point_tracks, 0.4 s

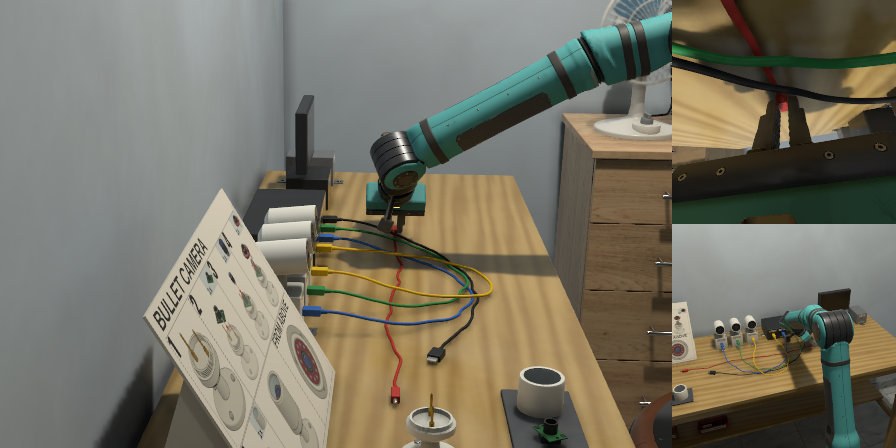R 115 3 1934, 2 52 85, -100 -2 4, 11. Base. Camera 617, 1 -95 -31
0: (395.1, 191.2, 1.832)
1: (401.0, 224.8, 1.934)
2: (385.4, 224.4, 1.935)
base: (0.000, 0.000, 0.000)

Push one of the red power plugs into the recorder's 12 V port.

0: (401.8, 176.8, 1.834)
1: (398.3, 210.9, 1.937)
2: (388.3, 211.1, 1.935)
